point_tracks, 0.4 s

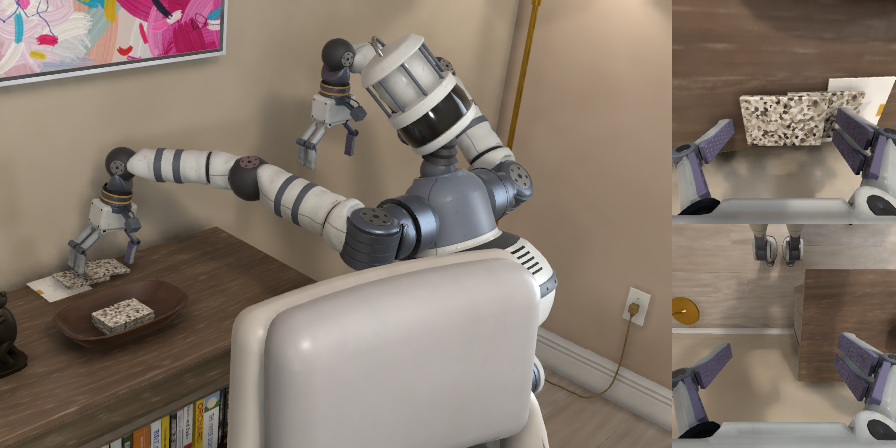R -17 -137 1865, -9 91 41, -68 24 -69, 120. L -492 87 1827, -26 91 33, -66 8 -75, 117. Camera 899, 9 -91 -41
0: (332.2, 106.2, 1.815)
1: (348.9, 153.6, 1.913)
2: (304.0, 166.1, 1.817)
10: (112.0, 212.5, 1.787)
11: (73.4, 268.2, 1.775)
12: (129.0, 260.6, 1.878)

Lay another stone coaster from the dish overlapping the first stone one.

0: (332.3, 106.1, 1.815)
1: (349.0, 153.5, 1.913)
2: (304.1, 166.0, 1.817)
10: (112.1, 209.5, 1.783)
11: (72.5, 265.3, 1.770)
12: (129.6, 257.8, 1.875)
